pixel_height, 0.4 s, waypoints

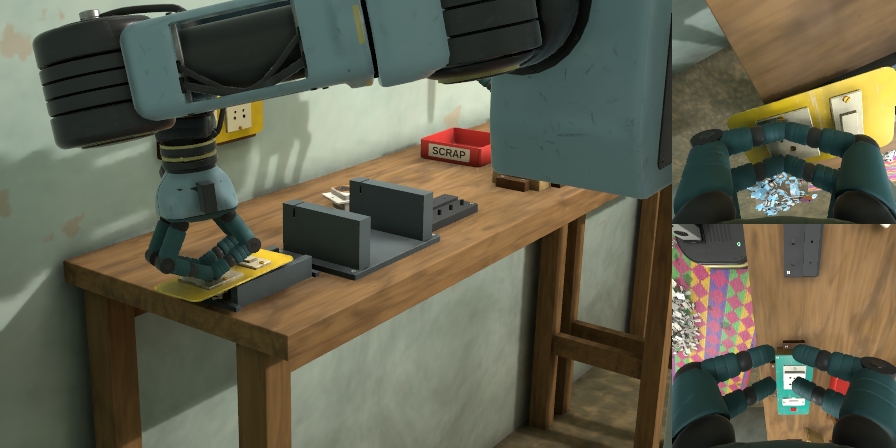R 265 290 1483, 0 100 0, -79 0 62, 14, tips 19 -15 109, 19 15 109, -19 15 109, -19 -15 110. L -141 410 1054, 10 99 -4, 88 -7 47, 0, tips 19 6 106, 19 -4 107, -19 -5 107, -19 5 107. Base. Camera 434, 0 31 95, 100 0 0

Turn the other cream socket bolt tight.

R514103144500500500499t500500500i500500500m500500500r500500500 L206283025500500500500t500491494i500514486m500514486r500486487 B500500500
